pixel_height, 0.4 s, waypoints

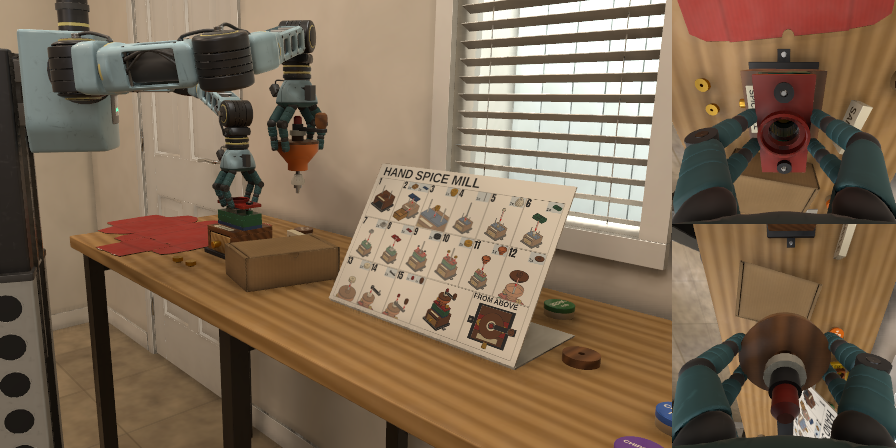R -82 104 1289, 0 100 0, 74 0 67, 76, tips 19 -45 131, 19 47 131, -19 47 131, -19 -45 131. L -247 268 1504, 0 100 0, 75 0 66, 50, tips 19 33 131, 19 -33 131, -19 -33 131, -19 33 131. Base. Camera 406, 0 21 98, 100 -1 0

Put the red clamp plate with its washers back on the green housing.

R296142303500500500485t499528497i506457491m506458491r505540491 L238203130500500500485t500486497i500524494m500524494r500477494 B500500500
